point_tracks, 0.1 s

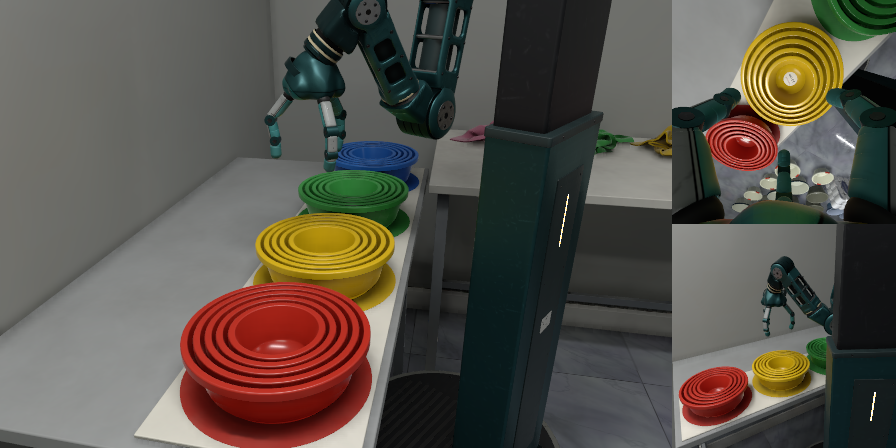R -36 -121 894, -1 91 41, 99 6 -9, 110, tips 0 -64 153, 54 31 153, -54 31 153. Base. Camera 495, -1 -91 -40
0: (313.0, 77.2, 0.845)
1: (275.1, 149.1, 0.900)
2: (352.0, 152.4, 0.888)
3: (0.000, -0.064, 0.153)
4: (0.054, 0.031, 0.153)
5: (-0.054, 0.031, 0.153)
base: (0.000, 0.000, 0.000)

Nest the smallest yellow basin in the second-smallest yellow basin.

0: (296.8, 74.1, 0.850)
1: (257.7, 147.4, 0.901)
2: (341.0, 147.7, 0.897)
3: (0.000, -0.068, 0.152)
4: (0.060, 0.034, 0.152)
5: (-0.060, 0.034, 0.153)
